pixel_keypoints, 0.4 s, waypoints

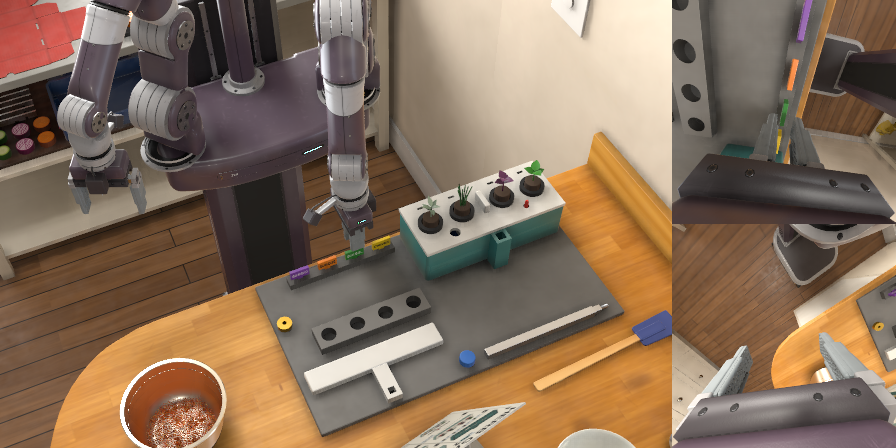R -410 -36 1686, 4 64 77, 100 0 -6, 94. L 36 29 1828, 7 63 78, -39 -70 60, 21. Base. Camera 1519, -5 -63 -77

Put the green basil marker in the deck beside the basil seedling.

R263402500 L515482517513528516521550516 B500500500
